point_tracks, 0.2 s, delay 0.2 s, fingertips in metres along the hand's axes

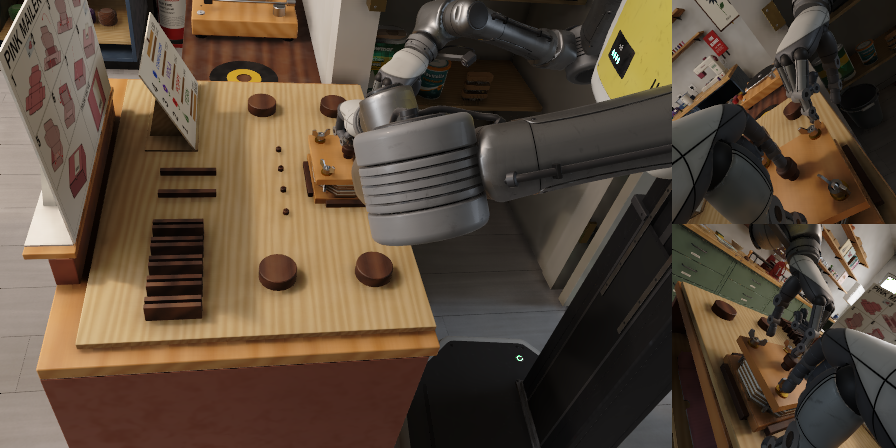R 96 -191 1155, -31 84 43, -52 23 -82, 32, tips 13 17 134, 15 84 135, 7 47 81, -11 43 71. L 36 -123 1050, -16 57 81, 22 82 -54, 33, tips 13 -17 135, 16 -84 136, 7 -47 80, -11 -44 71. Base. Camera 735, 11 -72 -69
0: (407.4, 65.0, 1.103)
1: (390.7, 123.2, 1.177)
2: (378.4, 125.7, 1.134)
3 thumb: (0.013, 0.017, 0.134)
4 index: (0.015, 0.084, 0.135)
5 middle: (0.007, 0.047, 0.081)
6 ring: (-0.011, 0.043, 0.071)
10: (369.4, 103.3, 0.953)
11: (359.1, 164.7, 1.036)
12: (352.1, 142.1, 1.064)
13 thumb: (0.013, -0.017, 0.135)
14 index: (0.016, -0.084, 0.136)
15 middle: (0.007, -0.047, 0.080)
16 ring: (-0.011, -0.044, 0.071)
base: (0.000, 0.000, 0.000)

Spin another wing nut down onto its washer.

0: (408.7, 71.1, 1.088)
1: (391.7, 129.8, 1.161)
2: (379.7, 132.5, 1.119)
4 index: (0.017, 0.082, 0.135)
5 middle: (0.007, 0.048, 0.080)
10: (368.8, 106.0, 0.957)
11: (358.7, 167.2, 1.039)
12: (351.8, 145.8, 1.066)
14 index: (0.017, -0.079, 0.135)
16 ring: (-0.011, -0.044, 0.070)
